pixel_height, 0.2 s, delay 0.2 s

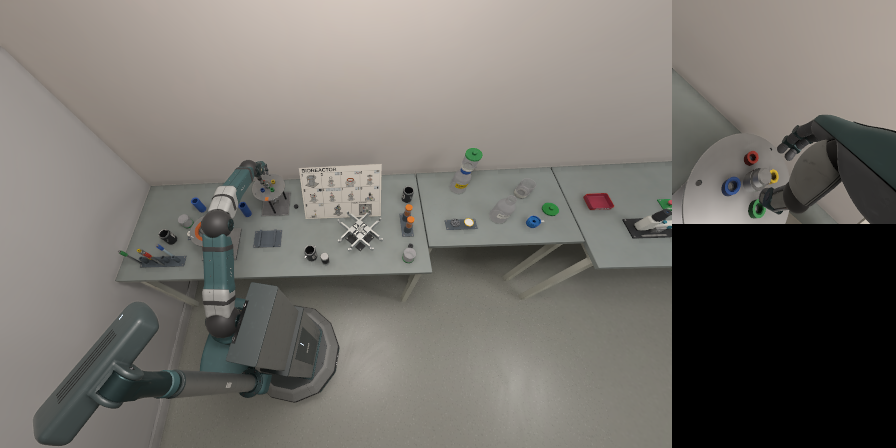R -446 1135 910, 4 100 0, -1 0 100, 52, tips 15 14 124, 23 80 125, 6 80 125. Base. Camera 1380, -6 87 48, 100 7 0

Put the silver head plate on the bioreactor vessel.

R266182201500500500501t500500500i500500500m500500500 B500500500
